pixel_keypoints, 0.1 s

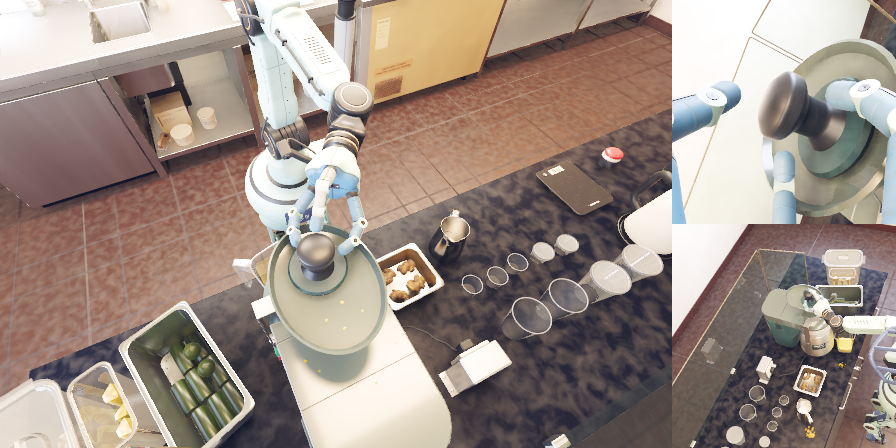R -24 18 500, -19 88 -43, 4 45 89, 67, tips 0 -42 146, 36 21 146, -36 21 146. Camera 967, -1 -56 -83

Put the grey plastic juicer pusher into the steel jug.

R498431488478511481484548491t500500500i500500500m500500500
